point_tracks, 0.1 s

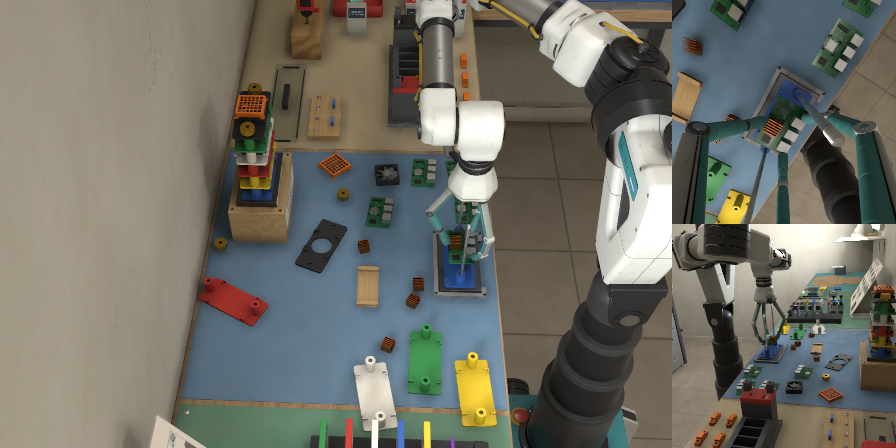R 243 32 1559, 3 66 75, 100 3 -6, 58, tips 0 -33 198, 32 16 199, -33 17 199. Base. Camera 1283, -2 -65 -76
0: (469.9, 196.5, 1.469)
1: (443.2, 239.4, 1.561)
2: (484.6, 240.7, 1.557)
3: (0.000, -0.033, 0.198)
4: (0.032, 0.016, 0.199)
5: (-0.033, 0.017, 0.199)
base: (0.000, 0.000, 0.000)

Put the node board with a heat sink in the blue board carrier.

0: (469.7, 198.1, 1.472)
1: (446.9, 240.9, 1.564)
2: (480.2, 242.0, 1.561)
3: (0.000, -0.031, 0.197)
4: (0.021, 0.014, 0.197)
5: (-0.021, 0.015, 0.197)
